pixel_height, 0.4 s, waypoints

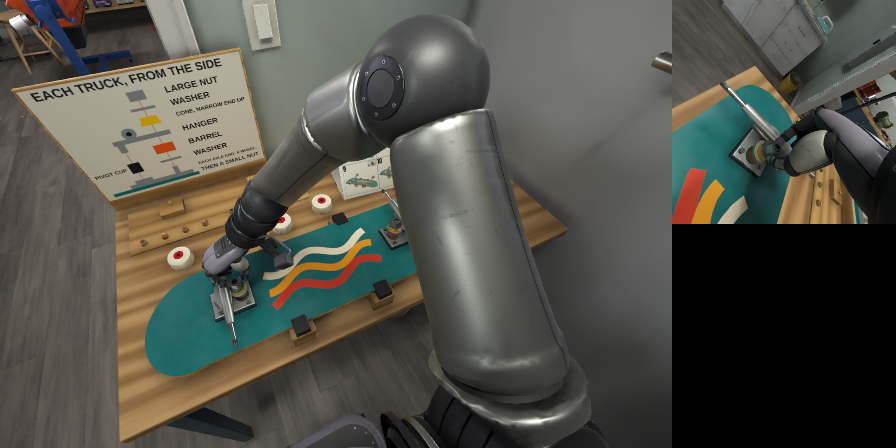R -191 510 263, -1 100 0, -93 0 -37, 6, tips 12 25 104, 13 50 105, 6 37 60, -8 34 53. Base. Head -25 52. Camera 635, 0 79 62, 100 0 0

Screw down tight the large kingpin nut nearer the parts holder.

R233281125500614499494t502515495i502489496m500500496r500500497 B500500500
